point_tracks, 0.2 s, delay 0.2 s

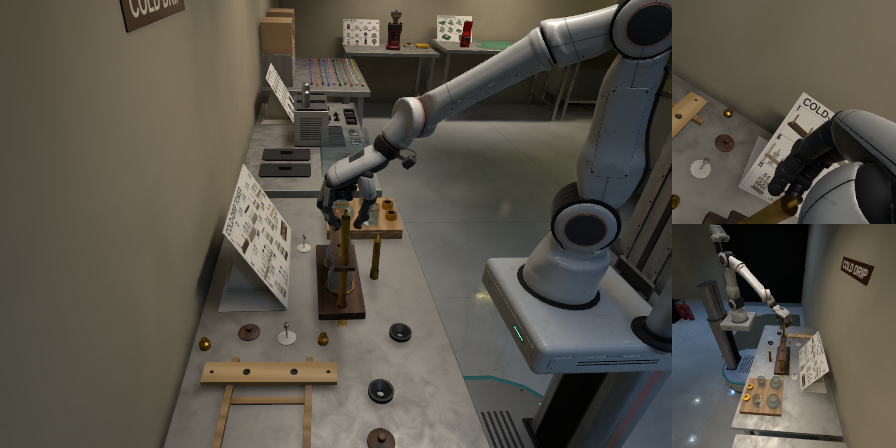R 27 -6 1030, -3 85 53, -100 -5 3, 30, tips 21 41 177, 33 92 179, 9 92 177, -14 57 94, -30 55 84. Base. Camera 840, 3 -85 -53
0: (348.3, 175.9, 0.966)
1: (356.4, 221.0, 1.029)
2: (335.9, 219.9, 1.031)
3: (0.021, 0.041, 0.177)
4: (0.033, 0.092, 0.179)
5: (0.009, 0.092, 0.177)
6: (-0.014, 0.057, 0.094)
7: (-0.030, 0.055, 0.084)
base: (0.000, 0.000, 0.000)

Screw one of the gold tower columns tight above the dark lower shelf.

0: (348.5, 175.5, 0.968)
1: (355.9, 218.8, 1.037)
2: (336.4, 221.4, 1.024)
